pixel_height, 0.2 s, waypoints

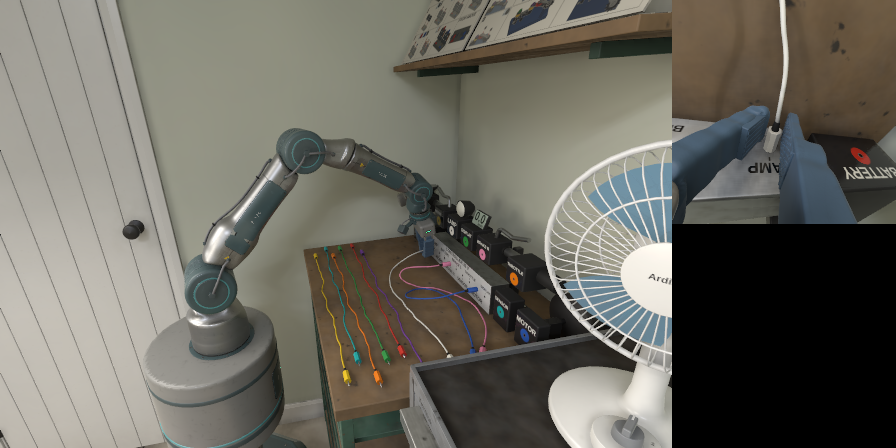R 263 531 1117, 18 94 28, -17 -25 95, 17. Base. Camera 568, -3 35 94, 100 7 0

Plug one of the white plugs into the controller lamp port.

R424249034501502496500 B500500500
